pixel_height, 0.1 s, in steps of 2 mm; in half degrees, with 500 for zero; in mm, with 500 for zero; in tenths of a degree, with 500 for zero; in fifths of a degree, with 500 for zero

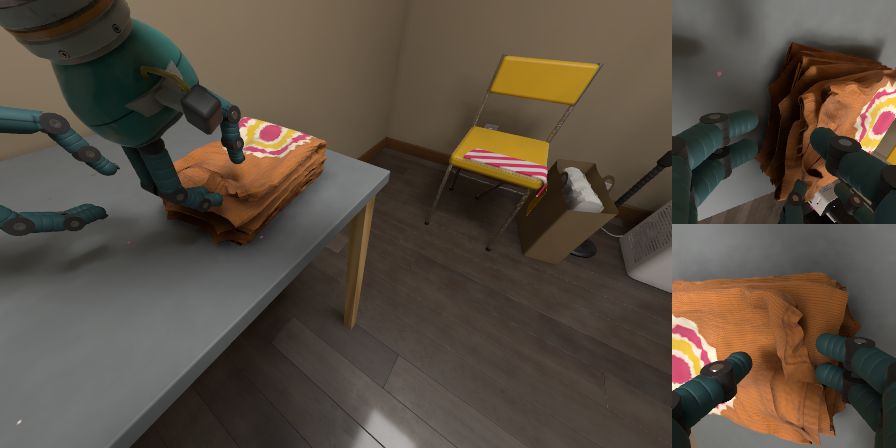R -142 150 238, 7 92 39, -43 38 -82, 44, tips 0 -31 145, 12 30 146, -12 30 146. L -280 152 210, 38 78 50, 22 -60 77, 36, tips 0 27 146, 12 -26 147, -12 -26 146. Base. Head 0 45. Camera 1046, 0 71 71, 100 0 0

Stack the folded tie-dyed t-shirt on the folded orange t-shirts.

R223178444500500500501t500500500i500500500m500500500 L090187447500500500499t500500500i500499500m500500500 B500500500
